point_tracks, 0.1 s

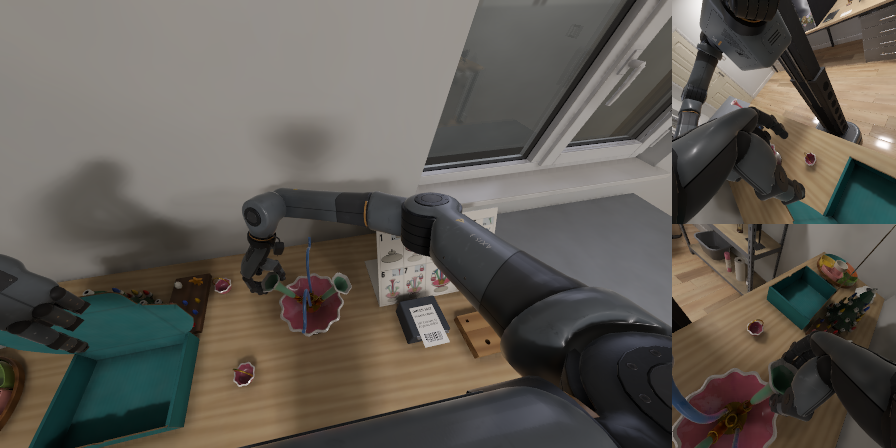R -173 159 630, 37 64 67, -86 52 -2, 35, tips 16 20 123, 26 74 124, 6 69 124, -14 43 56. L -427 167 364, 0 68 74, -96 -22 20, 47, tips 17 -3 124, 27 -89 125, 6 -44 75, -13 -40 66. Base. Head -10 48. Camera 798, 0 -67 -74
0: (243.4, 257.6, 0.549)
1: (280.2, 276.1, 0.631)
2: (262.8, 286.6, 0.630)
3: (0.016, 0.020, 0.123)
4: (0.026, 0.074, 0.124)
5: (0.006, 0.069, 0.124)
6: (-0.014, 0.043, 0.056)
10: (-24.2, 294.9, 0.276)
11: (47.9, 322.5, 0.371)
12: (78.8, 335.6, 0.358)
13: (0.017, -0.003, 0.124)
14: (0.027, -0.089, 0.125)
15: (0.006, -0.044, 0.075)
16: (-0.013, -0.040, 0.066)
base: (0.000, 0.000, 0.000)
head: (-0.176, 0.838)

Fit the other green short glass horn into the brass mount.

0: (245.1, 258.0, 0.554)
1: (279.3, 277.9, 0.634)
2: (266.7, 285.5, 0.634)
3: (0.017, 0.036, 0.120)
4: (0.026, 0.066, 0.123)
5: (0.006, 0.058, 0.120)
10: (-24.4, 295.0, 0.276)
11: (47.7, 322.6, 0.371)
12: (78.6, 335.7, 0.358)
14: (0.027, -0.090, 0.125)
